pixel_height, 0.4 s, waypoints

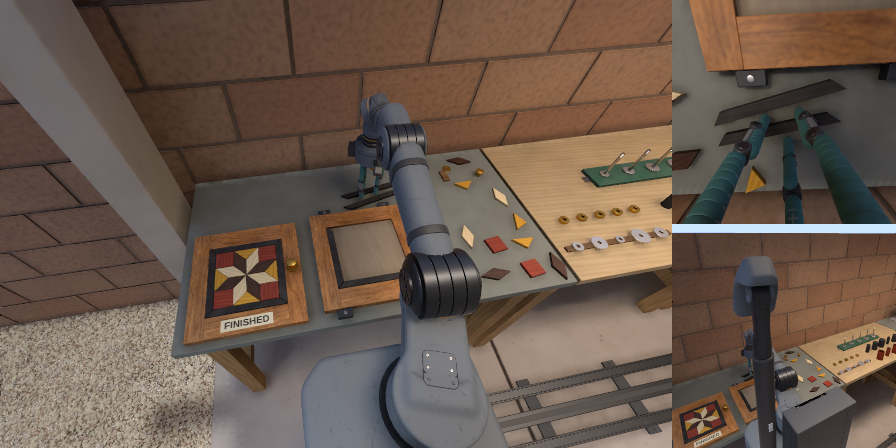R 106 746 734, -1 100 -1, -64 -1 -77, 45. Base. Head -10 52. Camera 768, 0 79 62, 100 0 0

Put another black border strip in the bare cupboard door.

R366189020500500500500 B500500500 E499500
